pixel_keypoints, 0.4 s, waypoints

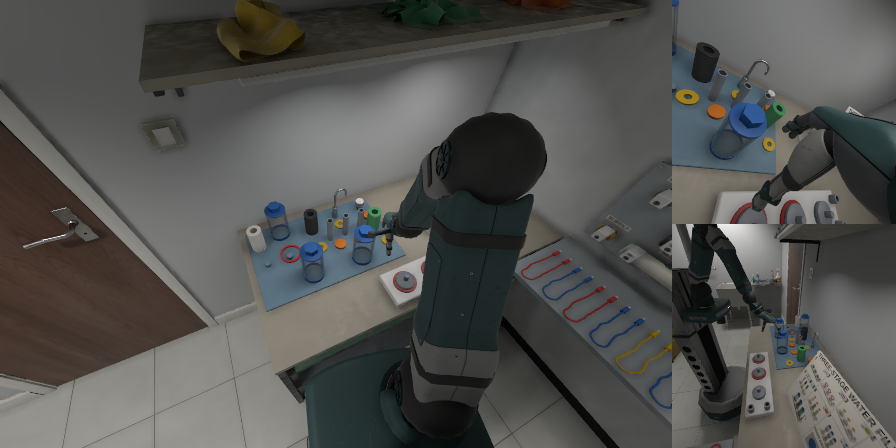R 171 46 863, 1 65 76, 7 -76 65, 96, tips 15 -9 124, 24 103 125, 6 103 125. Base. Head -10 49. Camera 893, 0 -66 -75

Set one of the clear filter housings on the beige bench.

R503485499507543499498503498t500500500i500500500m500500500 B500500500
